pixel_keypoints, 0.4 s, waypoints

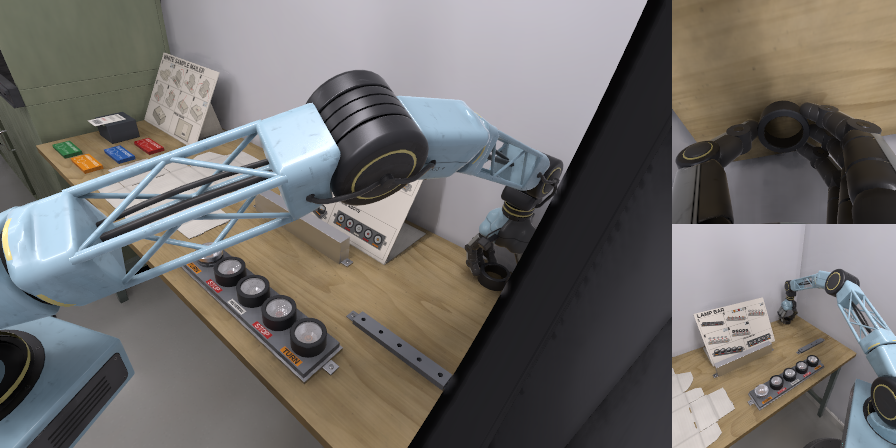R 383 113 912, 1 77 63, -53 -53 66, 63, tips 0 -44 175, 30 29 178, 0 42 178, -30 30 178. Camera 1487, 4 -81 -58

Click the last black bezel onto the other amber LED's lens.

R670498482667570489645544479t500524495i500486496m500487498r500487496
